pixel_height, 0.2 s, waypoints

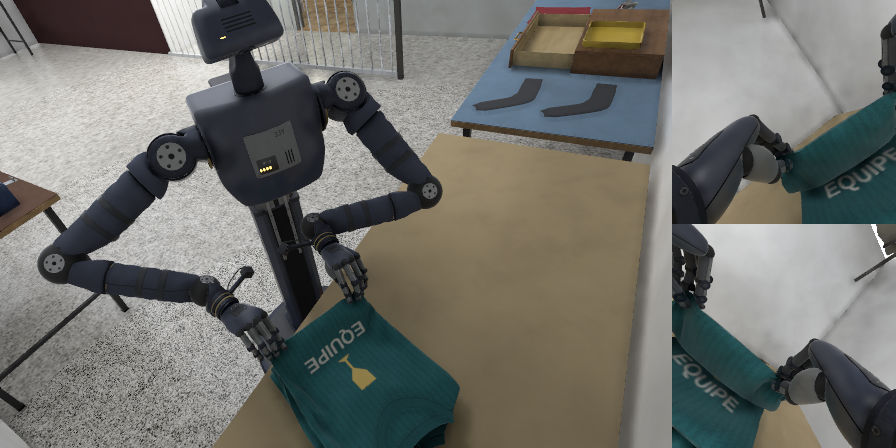R -243 782 505, 52 70 -49, 57 -71 -41, 0, tips 20 40 125, 22 56 127, 3 49 126, -13 47 121, -28 49 109. L -80 779 623, 30 68 -66, -36 73 58, 1, tips 12 -38 124, 22 -53 127, 2 -56 128, -13 -48 122, -27 -49 109. Base. Camera 942, -10 66 75, 99 15 0

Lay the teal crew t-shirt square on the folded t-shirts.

R277348142498500499500t501544473i495468484m502486492r500501501l501501500 L349298143498500498499t509455474i496528486m504520489r500500500l500500500 B500500500
